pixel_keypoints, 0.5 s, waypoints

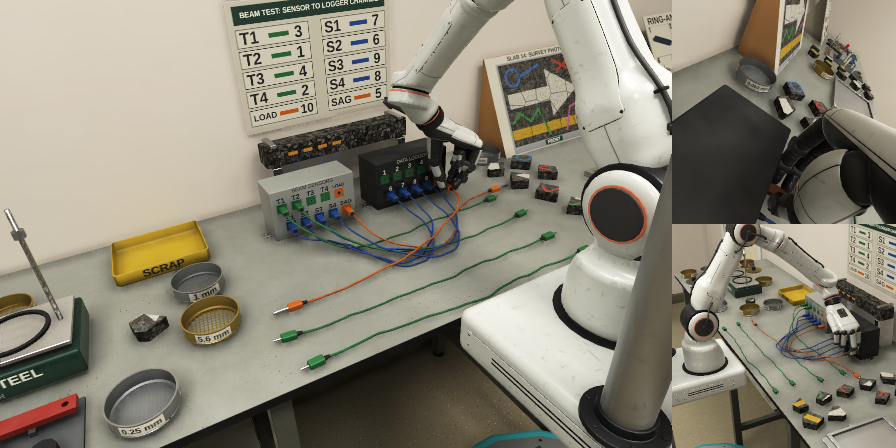R 286 -108 1152, 7 85 52, 90 -28 34, 9, tips 20 51 177, 33 81 178, 9 81 178, -14 61 79, -31 59 72. Base. Camera 539, -9 -87 -49

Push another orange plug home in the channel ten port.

R612367503607436504613433501t505531487i497485494m499485493r500500500l501500501 B500500500
